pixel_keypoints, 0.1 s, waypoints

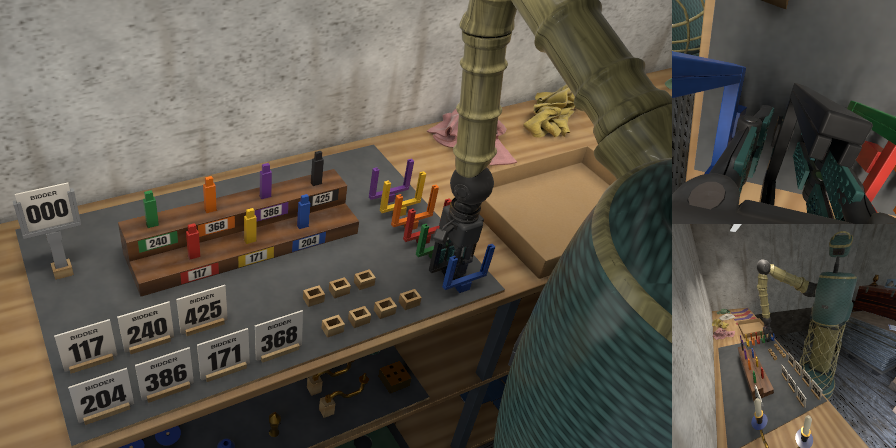R 258 88 1575, -8 74 67, -46 -62 64, 35. Base. Camera 1121, 8 -75 -66

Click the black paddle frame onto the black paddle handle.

R623497500616560507610552493 B501500500
